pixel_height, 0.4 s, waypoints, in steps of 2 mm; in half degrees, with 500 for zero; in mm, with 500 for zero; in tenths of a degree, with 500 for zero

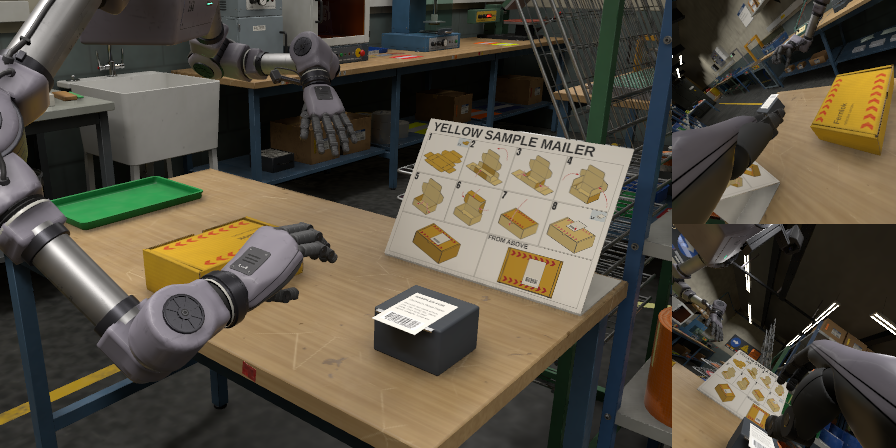R -47 359 828, 51 53 68, 34 -84 42, 42, tips 15 18 124, 23 75 126, 5 75 125, -13 75 122, -34 76 110. L -39 342 1417, 0 100 -3, -28 3 96, 29, tips 55 -104 74, 30 -143 97, 5 -153 102, -20 -144 98, -44 -122 86. Base. Camera 1342, 0 33 94, 100 0 0

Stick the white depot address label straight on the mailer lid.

R297270491500500500500t500500500i500500500m500500500r500500500l500500500 L315151500500500500501t500500500i500500500m500500501r500501501l500500500 B539482570
